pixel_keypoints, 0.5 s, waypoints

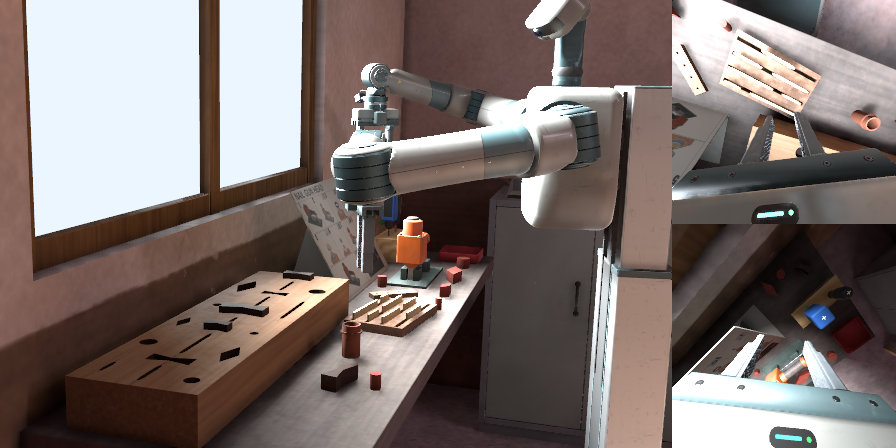R 111 -168 2418, -2 99 17, 93 -5 38, 73. L 63 90 1823, -3 99 17, 17 17 -97, 38. Base. Camera 528, 2 -99 -17

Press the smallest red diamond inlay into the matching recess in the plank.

R538351500 L582475587586553588574545584 B500500500
